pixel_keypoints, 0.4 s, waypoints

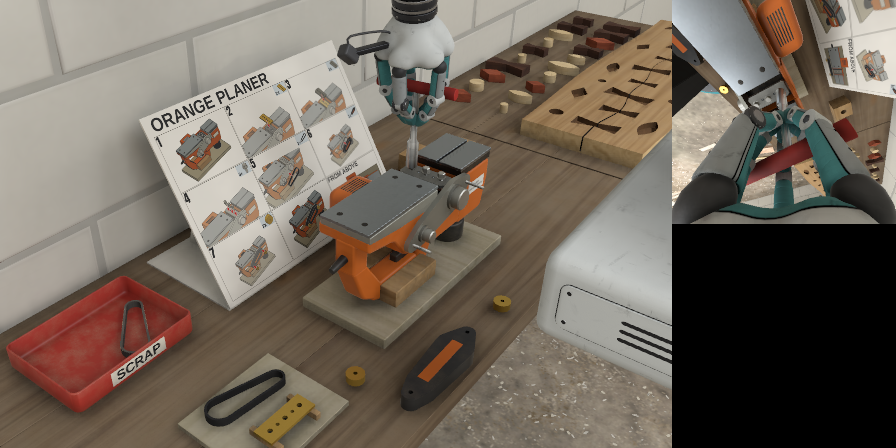R 113 -159 1060, 7 77 63, 51 -57 65, 4, tips 0 -8 145, 9 -3 148, 6 8 147, -7 8 147, -9 -4 147. Base. Camera 698, 0 -84 -54

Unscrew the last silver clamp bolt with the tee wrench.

R586218498581345493574323507t500519487i472509478m480474475r520475475l526512478 B500500500
